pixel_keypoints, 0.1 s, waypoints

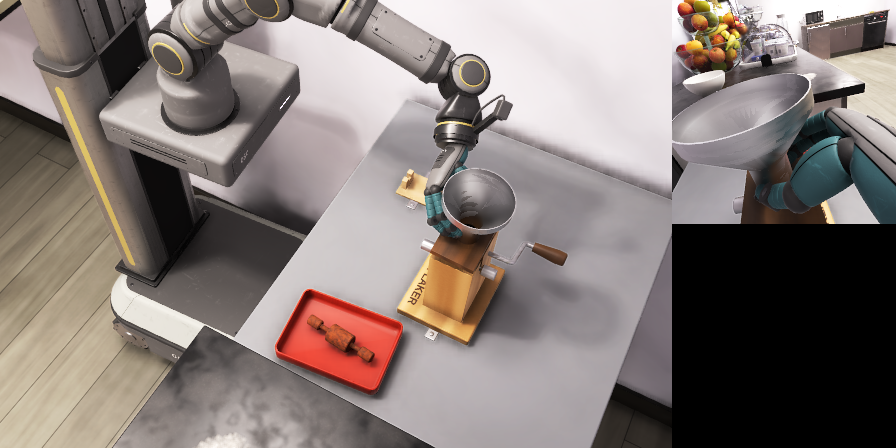R 187 0 1085, 45 89 6, -85 44 -30, 30, tips 13 16 104, 18 59 105, 4 59 106. Camera 1852, -1 -59 -81

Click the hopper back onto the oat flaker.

R591392506638494499618510503t501515497i500491498m500495499
